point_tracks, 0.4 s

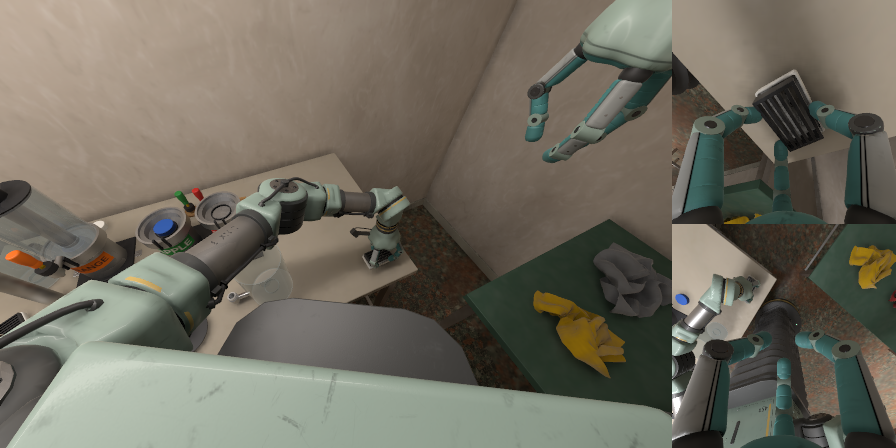R 285 -107 290, 0 59 81, 50 70 -51, 32, tips 0 -24 147, 20 12 146, -21 12 146. L 148 107 749, 3 67 74, -42 -67 62, 56, tips 0 40 147, 27 -21 146, -27 -21 146. Base. Camera 1525, 0 -59 -81
0: (665.8, 17.0, 0.193)
1: (535.7, 130.4, 0.303)
2: (575.7, 151.2, 0.277)
3: (0.000, -0.024, 0.147)
4: (0.020, 0.012, 0.146)
5: (-0.021, 0.012, 0.146)
10: (383.8, 232.2, 0.660)
11: (373.3, 246.8, 0.772)
12: (385.6, 264.0, 0.725)
13: (0.000, 0.040, 0.147)
14: (0.027, -0.021, 0.146)
15: (-0.027, -0.021, 0.146)
base: (0.000, 0.000, 0.000)

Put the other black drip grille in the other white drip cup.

0: (665.0, 17.0, 0.193)
1: (535.4, 130.4, 0.303)
2: (575.4, 151.1, 0.277)
4: (0.021, 0.012, 0.147)
5: (-0.020, 0.013, 0.146)
10: (383.1, 233.1, 0.660)
11: (372.5, 246.2, 0.775)
12: (384.6, 263.8, 0.730)
13: (0.000, 0.036, 0.146)
14: (0.029, -0.019, 0.146)
15: (-0.030, -0.019, 0.146)
